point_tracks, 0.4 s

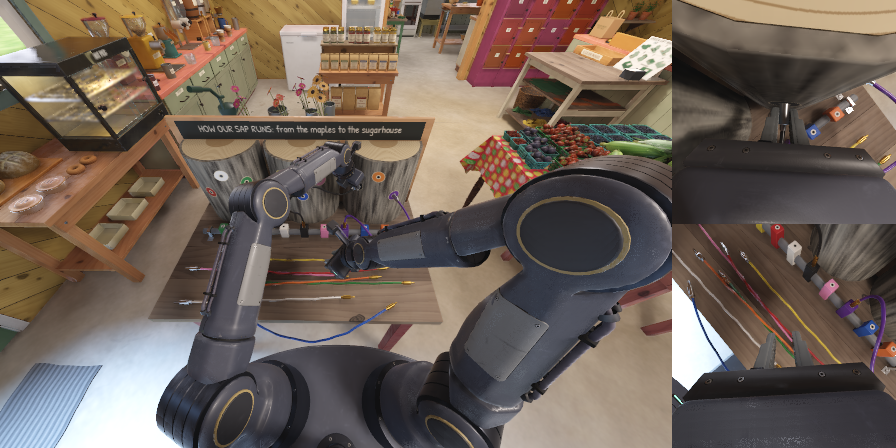R -11 101 661, -40 19 89, 60 -68 42, 23. L 73 -147 863, 33 26 91, 76 50 -42, 14. Base. Head 0 50. Camera 773, 0 -64 -77
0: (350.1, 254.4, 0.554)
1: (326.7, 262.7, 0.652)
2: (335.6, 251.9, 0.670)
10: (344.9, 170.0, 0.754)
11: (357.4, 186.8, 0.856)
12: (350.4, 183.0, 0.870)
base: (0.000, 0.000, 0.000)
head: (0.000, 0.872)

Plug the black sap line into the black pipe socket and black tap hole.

0: (350.1, 254.5, 0.554)
1: (326.7, 262.8, 0.652)
2: (335.6, 252.0, 0.670)
10: (347.1, 168.2, 0.756)
11: (358.8, 183.0, 0.860)
12: (354.6, 180.8, 0.869)
base: (0.000, 0.000, 0.001)
